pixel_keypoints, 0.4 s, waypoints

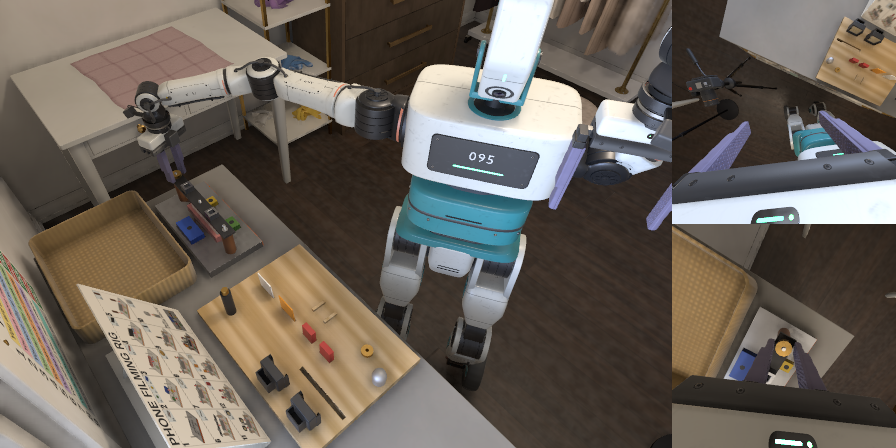R -469 -148 1381, 1 67 75, 47 -66 58, 36. L 403 -23 708, 1 67 75, -95 -23 22, 128. Base. Camera 1052, -1 -67 -75

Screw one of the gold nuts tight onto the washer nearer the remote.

R329375500336430503345417497 L802382500 B500500500
